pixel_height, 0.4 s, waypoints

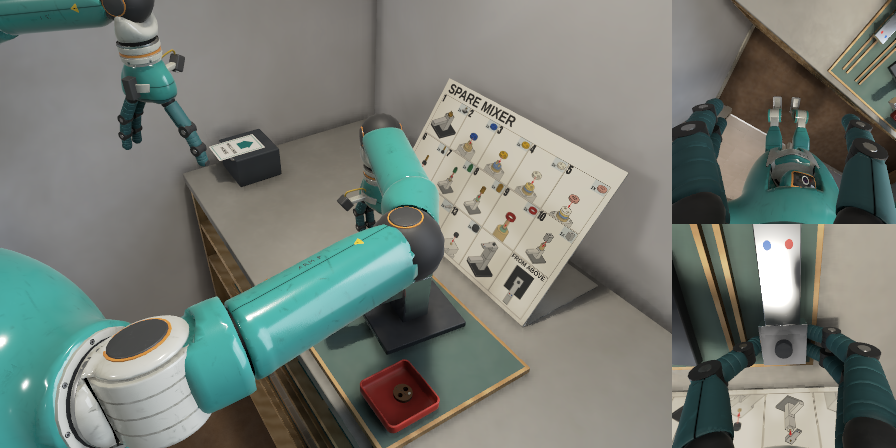R 65 677 797, 0 100 0, -50 0 87, 43, tips 0 -30 145, 12 29 146, -12 29 146. L -289 433 754, 0 100 0, 89 0 -45, 126, tips 0 75 145, 12 -74 147, -12 -74 147. Base. Camera 714, -2 62 78, 100 3 0

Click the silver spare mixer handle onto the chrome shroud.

R377238041500501500485t500536484i500472491m500471490 B500500500
